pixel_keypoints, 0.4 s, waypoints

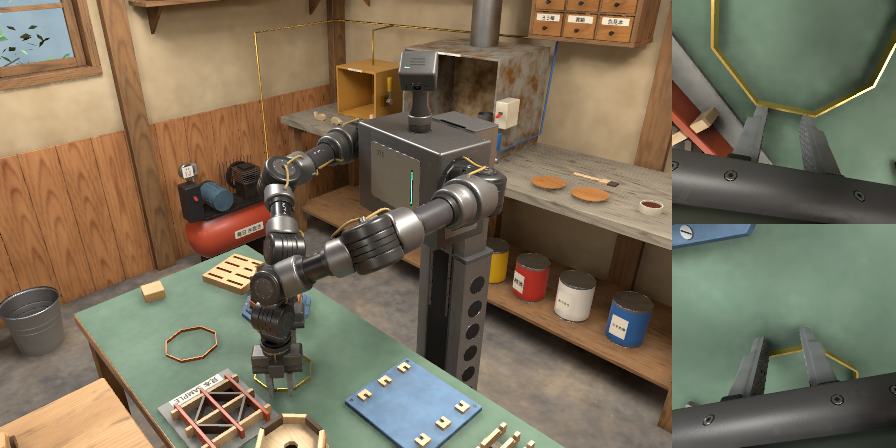R -131 315 1383, 3 89 46, 100 -4 0, 33. L -127 386 1244, 4 89 45, 100 -4 0, 33. Base. Camera 920, -3 -89 -45

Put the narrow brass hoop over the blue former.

R443586473437646474455645474 L437644472454707474430708474 B500500500
